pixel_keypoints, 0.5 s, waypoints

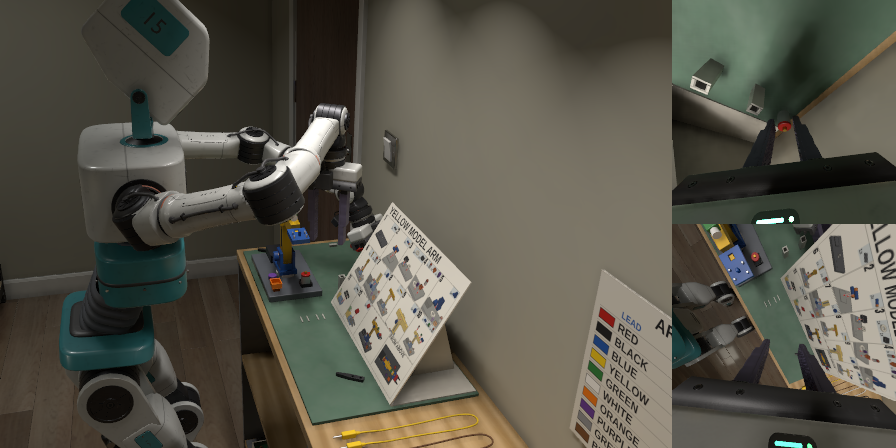R -18 26 1505, -3 92 40, 95 15 -26, 52. L 142 147 1832, 42 90 14, 47 -34 81, 33. Base. Camera 1706, 3 -91 -40

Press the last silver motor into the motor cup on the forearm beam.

R492439500 L534512496555569491549576501 B500500500
